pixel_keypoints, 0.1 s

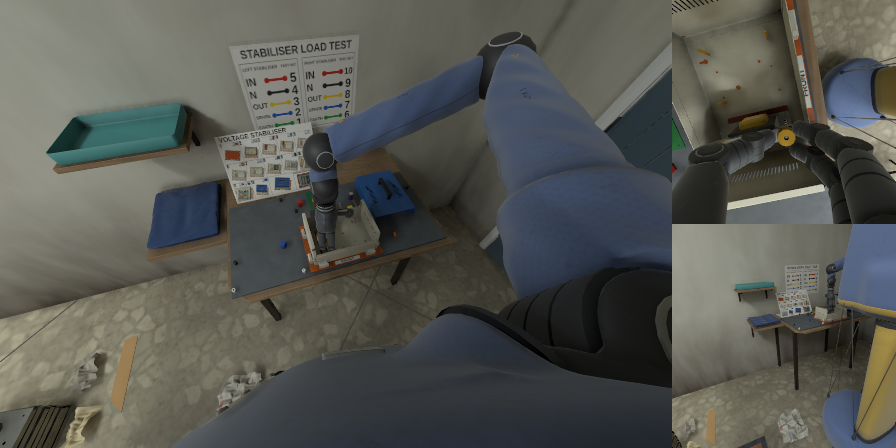R -30 55 813, 0 60 80, 0 80 -60, 19, tips 0 -22 175, 15 20 178, -15 18 178. Base. Head -17 53. Camera 1581, 0 -60 -80

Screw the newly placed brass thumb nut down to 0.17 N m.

R490489498488513501494529495t500496501i500506500m500508500 B500500500
